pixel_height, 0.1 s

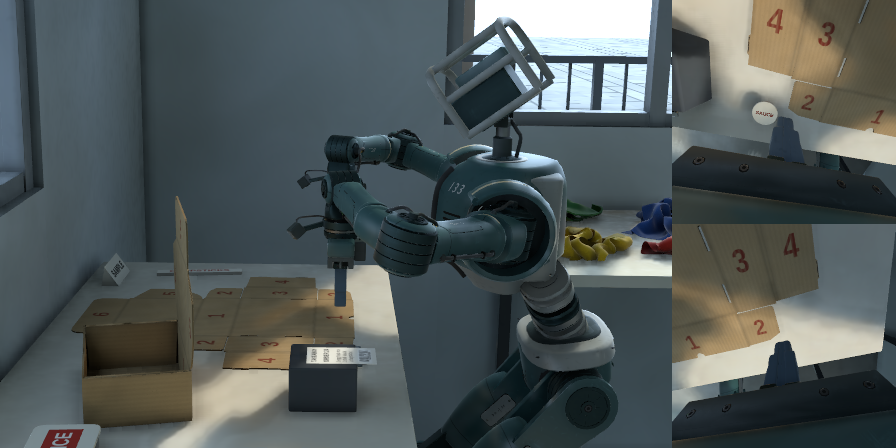R 16 557 2251, -1 100 0, 1 0 100, 0. L 15 560 1822, 0 100 0, 2 0 100, 0. Base. Camera 668, 0 22 97, 100 -1 0

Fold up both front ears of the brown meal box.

R336247095500500500500 L336307093 B500500500
